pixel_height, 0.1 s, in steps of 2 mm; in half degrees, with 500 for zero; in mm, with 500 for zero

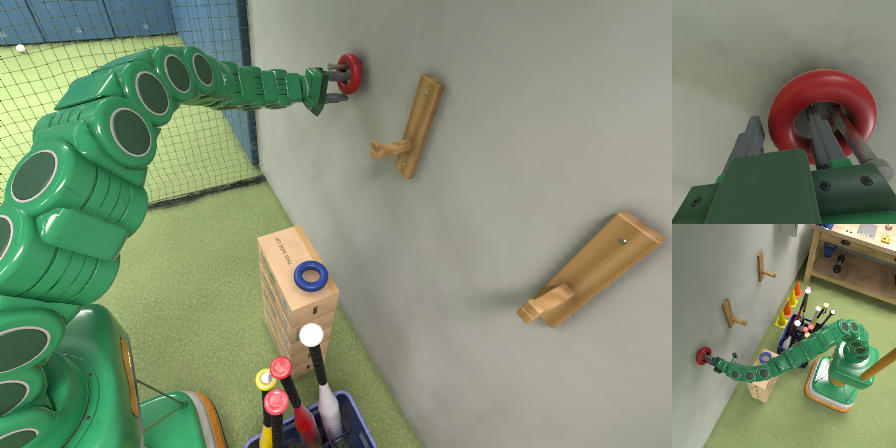R 72 452 963, 88 10 47, 9 -99 5, 50. Camera 1498, 7 73 68, 99 -10 0

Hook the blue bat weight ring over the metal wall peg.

R340086523
